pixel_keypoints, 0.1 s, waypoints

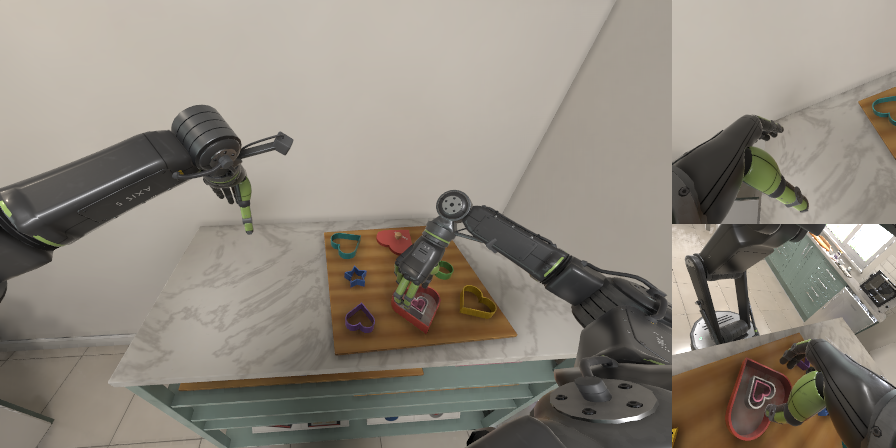R 191 166 587, 3 78 62, -78 41 -48, 64, tips 15 7 124, 24 86 126, 6 87 126, -10 41 65, -22 39 59. L -194 -26 525, 0 78 63, 37 58 -72, 96, tips 15 12 123, 21 -106 124, 4 -106 125, -13 -107 122, -28 -104 102. Base. Camera 584, 0 -78 -63

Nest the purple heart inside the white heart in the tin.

R557544518566593488535601541t500500500i500500500m500500500r500500499l500500499 L395403499413505500407461499 B500500500
